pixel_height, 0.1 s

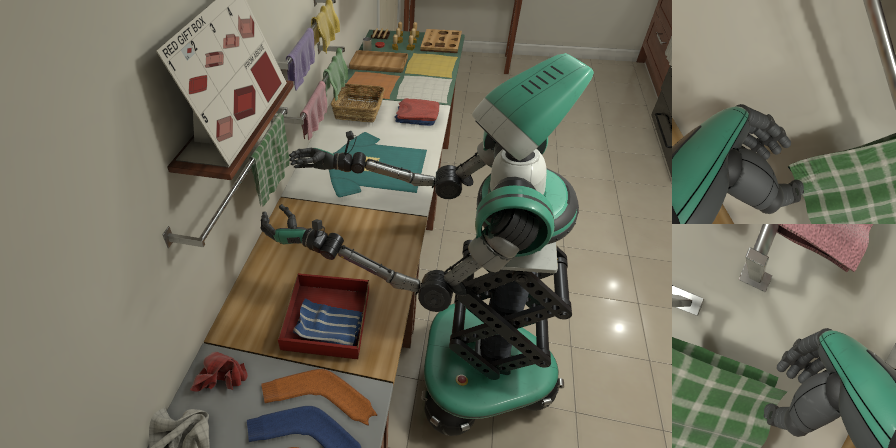R -200 1052 1472, -86 -17 -48, -50 17 85, 40, tips 15 19 125, 21 74 126, 4 74 125, -13 75 121, -27 77 109. L -253 1042 1181, -44 -19 88, 90 -17 41, 40, tips 15 -19 124, 21 -75 125, 4 -75 125, -12 -75 121, -28 -77 109. Base. Camera 1303, -4 68 73, 100 6 0

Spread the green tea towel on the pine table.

R295158251500500500501t500500500i500500500l500500500 L273211261500500500501t500500500l500500500 B500500500
